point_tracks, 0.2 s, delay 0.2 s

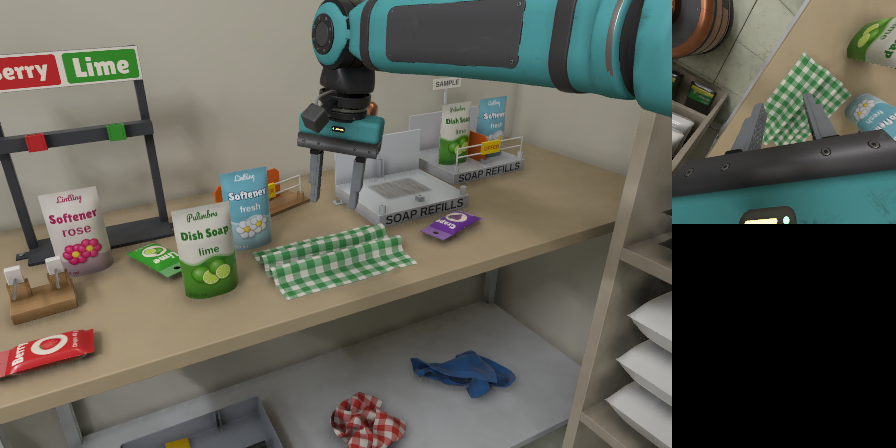R -2 -41 744, -10 89 44, -97 -19 16, 47. Base. Camera 457, -2 -90 -43
0: (342.1, 114.2, 0.692)
1: (355.7, 199.1, 0.739)
2: (311.5, 190.9, 0.750)
base: (0.000, 0.000, 0.000)

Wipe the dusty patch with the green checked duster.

0: (347.2, 127.9, 0.712)
1: (355.9, 210.3, 0.760)
2: (316.2, 197.2, 0.780)
